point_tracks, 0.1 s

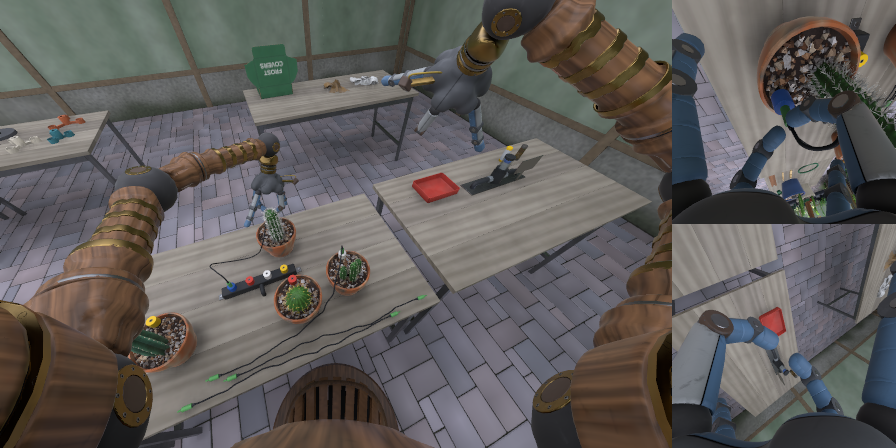R 242 -277 579, 0 7 100, 60 -80 6, 25, tips 0 -22 163, 144 0 159, 0 22 163, -144 0 159. L -290 -49 957, -16 85 50, 90 33 -28, 10, tips 0 17 165, 120 0 175, -2 -13 163, -122 0 175. Base. Camera 893, 0 -63 -77
0: (453.3, 83.7, 0.459)
1: (423.8, 122.6, 0.578)
2: (433.8, 109.2, 0.580)
3: (0.000, -0.022, 0.163)
4: (0.144, 0.000, 0.159)
5: (0.000, 0.022, 0.163)
6: (-0.144, 0.000, 0.159)
10: (267.3, 185.2, 0.897)
11: (270.1, 212.6, 0.953)
12: (264.3, 210.3, 0.962)
13: (0.000, 0.017, 0.165)
14: (0.120, 0.000, 0.175)
15: (-0.002, -0.013, 0.163)
16: (-0.122, 0.000, 0.175)
base: (0.000, 0.000, 0.000)

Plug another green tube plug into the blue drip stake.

0: (453.3, 83.7, 0.459)
1: (423.8, 122.8, 0.577)
2: (434.0, 109.2, 0.580)
3: (0.000, -0.023, 0.163)
4: (0.147, 0.000, 0.157)
5: (0.000, 0.023, 0.163)
6: (-0.147, 0.000, 0.157)
10: (266.8, 185.1, 0.897)
11: (269.9, 212.6, 0.953)
12: (263.5, 210.1, 0.963)
13: (0.000, 0.018, 0.162)
14: (0.122, 0.000, 0.174)
15: (-0.002, -0.018, 0.164)
16: (-0.128, 0.000, 0.171)
